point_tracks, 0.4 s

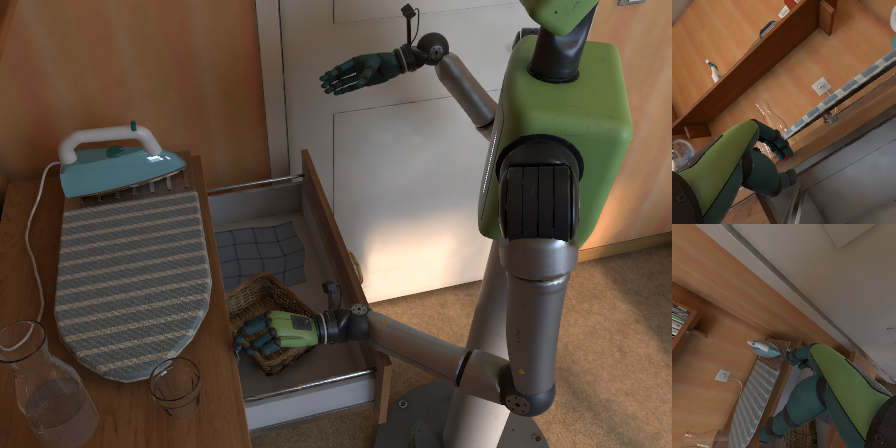R 14 -319 1350, -67 59 -44, -67 -24 70, 96, tips 15 -12 123, 21 106 124, 4 106 125, -13 107 122, -28 104 102. L -173 235 1163, -81 54 22, 53 51 68, 19, tips 15 -30 124, 24 -63 126, 7 -67 126, -10 -40 66, -21 -39 59. Camera 1175, 0 -73 -68
0: (375.8, 55.6, 1.403)
1: (359.3, 82.7, 1.310)
2: (324.3, 79.0, 1.391)
3: (0.015, -0.012, 0.123)
4: (0.021, 0.106, 0.124)
5: (0.004, 0.106, 0.125)
6: (-0.013, 0.107, 0.122)
7: (-0.028, 0.104, 0.102)
10: (294.9, 313.1, 1.136)
11: (251.7, 348.5, 1.176)
12: (238.9, 340.8, 1.149)
13: (0.015, -0.030, 0.124)
14: (0.024, -0.063, 0.126)
15: (0.007, -0.067, 0.126)
16: (-0.010, -0.040, 0.066)
17: (-0.021, -0.039, 0.059)

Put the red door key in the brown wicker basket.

0: (375.6, 55.7, 1.403)
1: (359.1, 82.8, 1.310)
2: (324.1, 79.1, 1.391)
10: (294.7, 314.1, 1.137)
11: (251.0, 348.9, 1.176)
12: (240.1, 342.6, 1.154)
13: (0.015, -0.034, 0.124)
14: (0.024, -0.061, 0.125)
15: (0.006, -0.064, 0.125)
